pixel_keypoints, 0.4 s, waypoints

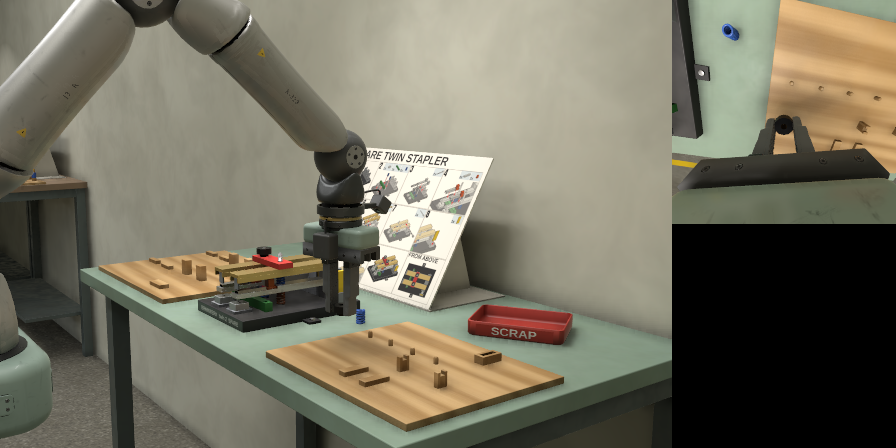R 7 121 1183, 0 99 16, 76 10 -64, 24. Base. Camera 373, 0 -99 -16

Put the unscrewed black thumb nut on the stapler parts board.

R504521501499638495509641507
